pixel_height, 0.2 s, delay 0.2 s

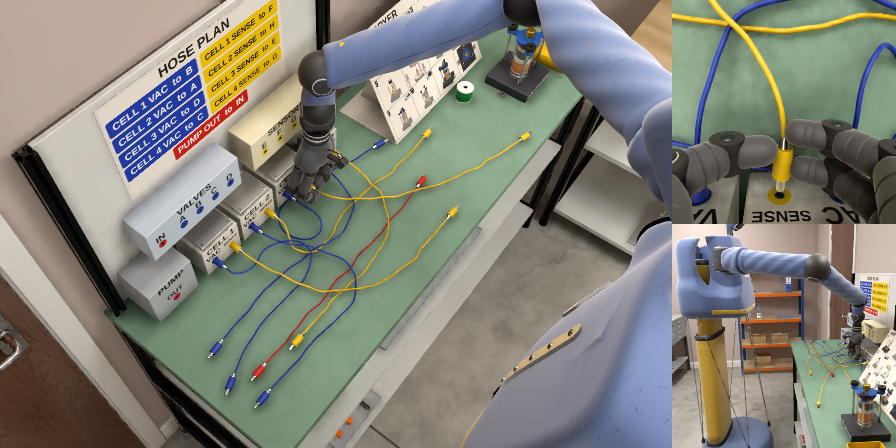R -50 1290 965, -6 99 -8, -60 -10 -79, 7, tips 0 -16 158, 15 10 161, -15 15 160. Base. Camera 1319, 0 83 56, 100 0 0

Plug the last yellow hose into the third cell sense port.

R309187029500500500493t500506497i500493497m500494497 B500500500
